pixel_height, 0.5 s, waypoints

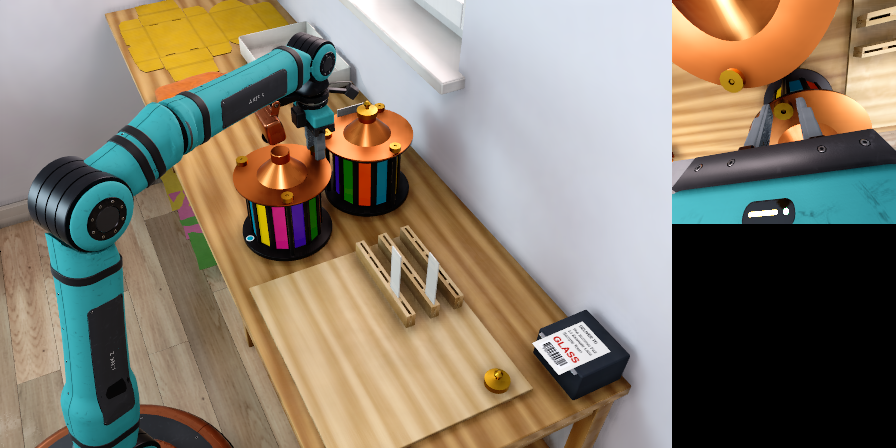R -67 884 1196, 0 100 0, 44 0 -90, 34. Camera 1072, -2 68 73, 100 3 0

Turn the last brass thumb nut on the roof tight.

R314148188500589500466
